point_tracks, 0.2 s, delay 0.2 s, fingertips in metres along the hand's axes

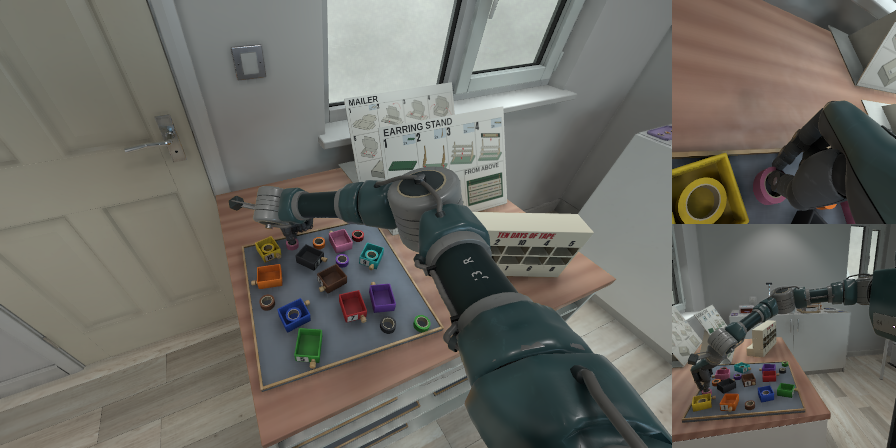R -117 37 818, 0 74 68, 26 -65 71, 0, tips 15 38 124, 17 53 126, 7 44 68, -10 40 60, -21 39 55. Base. Head -23 42. Camera 1427, 0 -74 -68
0: (287.9, 202.3, 0.737)
1: (291.4, 238.9, 0.811)
2: (294.0, 233.9, 0.825)
3 thumb: (0.015, 0.038, 0.124)
4 index: (0.017, 0.053, 0.126)
5 middle: (0.007, 0.044, 0.068)
6 ring: (-0.010, 0.040, 0.060)
7 little: (-0.021, 0.039, 0.055)
base: (0.000, 0.000, 0.000)
head: (-0.395, 0.738)

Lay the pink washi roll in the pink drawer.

0: (287.7, 192.6, 0.716)
1: (291.3, 230.9, 0.791)
2: (294.0, 225.9, 0.805)
3 thumb: (0.017, 0.049, 0.120)
4 index: (0.018, 0.042, 0.121)
5 middle: (0.007, 0.044, 0.064)
6 ring: (-0.010, 0.041, 0.058)
7 little: (-0.021, 0.040, 0.052)
